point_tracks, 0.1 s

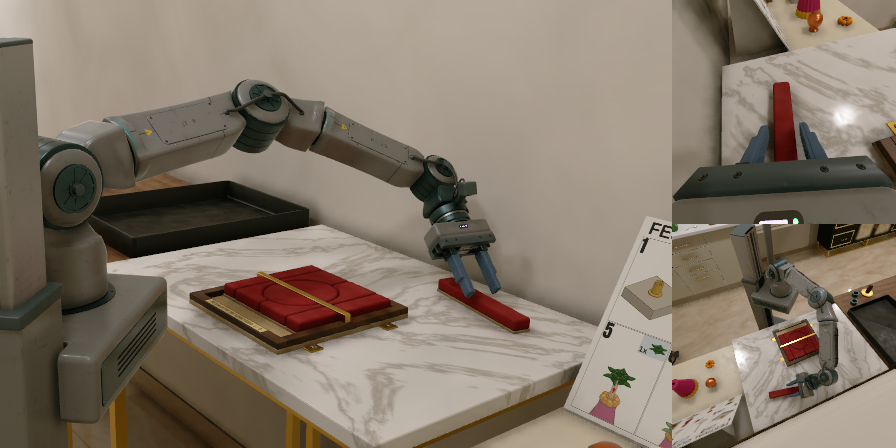R 244 106 1434, 31 83 -46, -89 9 -45, 43. Base. Camera 515, 4 -96 -27
0: (453.2, 226.5, 1.489)
1: (495.2, 283.7, 1.448)
2: (464.7, 288.2, 1.420)
base: (0.000, 0.000, 0.000)

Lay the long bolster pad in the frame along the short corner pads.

0: (453.9, 229.6, 1.489)
1: (495.9, 286.9, 1.448)
2: (465.5, 291.5, 1.419)
